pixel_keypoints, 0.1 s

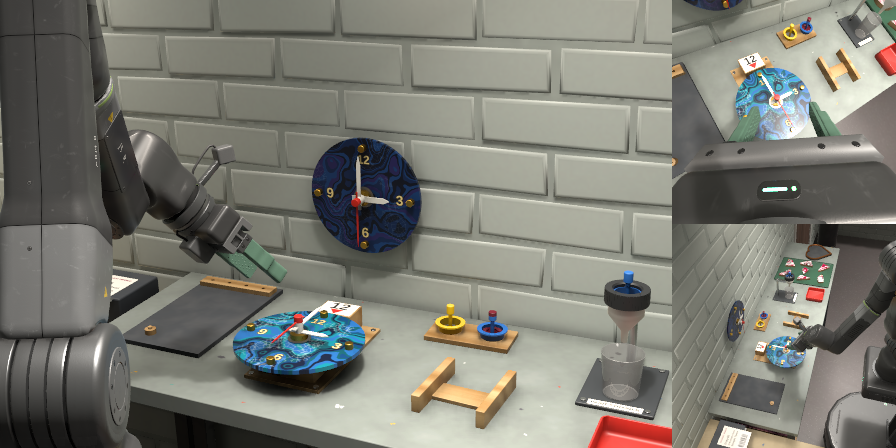R -102 63 1289, 65 60 47, 57 3 -82, 70. Base. Camera 649, -4 -94 -33

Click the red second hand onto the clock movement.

R347502480396559490429579490
